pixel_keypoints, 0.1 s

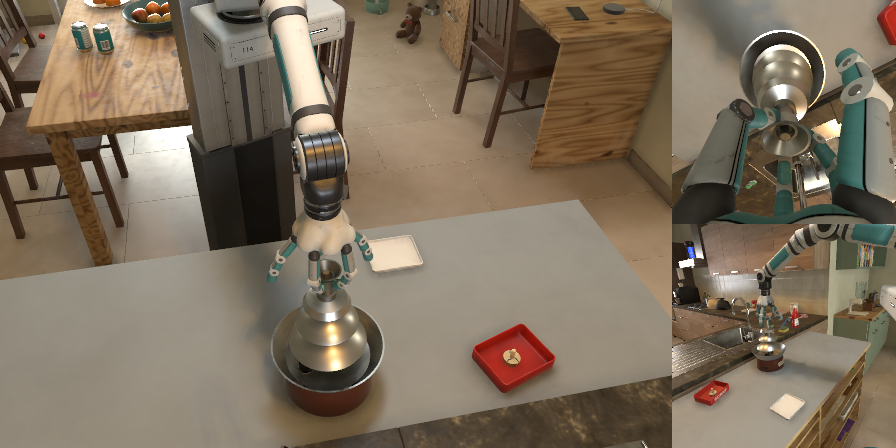R -19 92 1066, 2 77 63, 29 60 -74, 28, tips 0 -20 144, 89 -29 145, 14 18 146, -12 18 146, -90 -29 145. Base. Camera 1096, 0 -74 -67

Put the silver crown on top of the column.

R486506509486575503491592514t500531478i500500500m475473473r524474474l500500500 B500500500
